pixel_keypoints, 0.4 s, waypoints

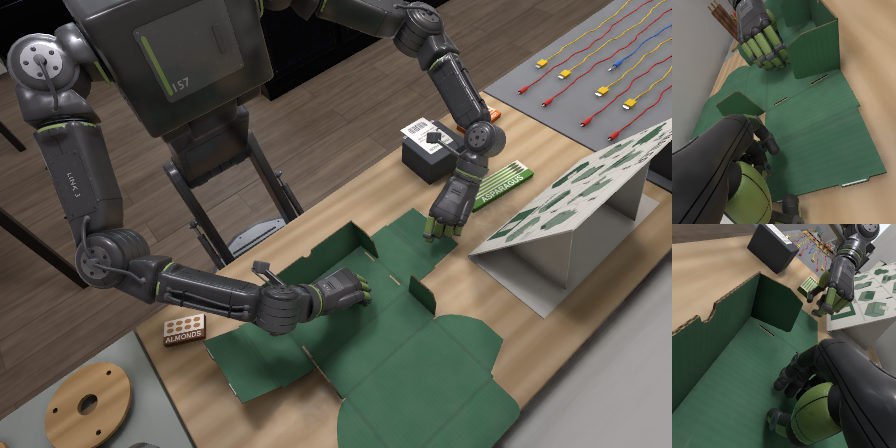R 19 154 861, 23 47 85, 74 -65 16, 20, tips 15 30 124, 21 64 126, 4 64 125, -12 65 122, -28 67 109. L 231 16 931, 5 64 77, 61 -63 49, 30, tips 16 -16 107, 16 -78 107, 6 -44 75, -10 -40 66, -21 -39 59. Base. Camera 807, -10 -58 -81

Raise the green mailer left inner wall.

R495582515500623513516600514t495494502i500500500m500500500r500500500l500500500 L606471522603513519594530524t500500500i500500500m501500500r500500500l500500501 B499500500
